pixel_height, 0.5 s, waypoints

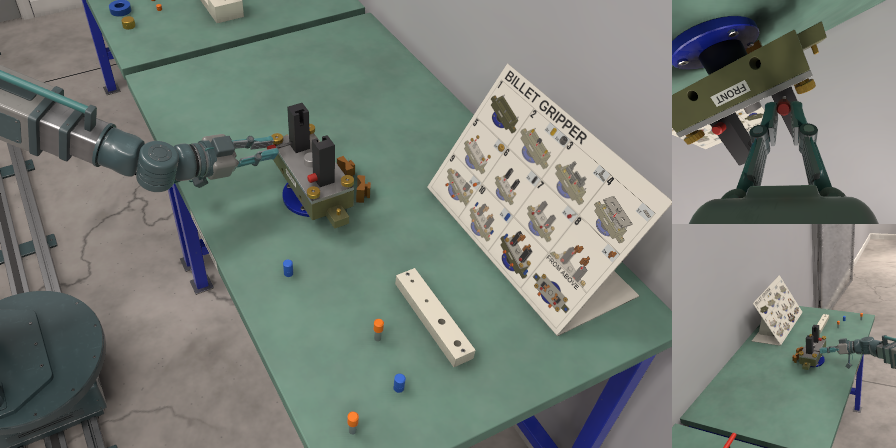R -133 910 1064, 82 25 51, -40 -39 83, 15. Base. Camera 1027, 0 73 69, 100 0 0

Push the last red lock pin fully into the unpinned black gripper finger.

R273146117499500499494 B500501500
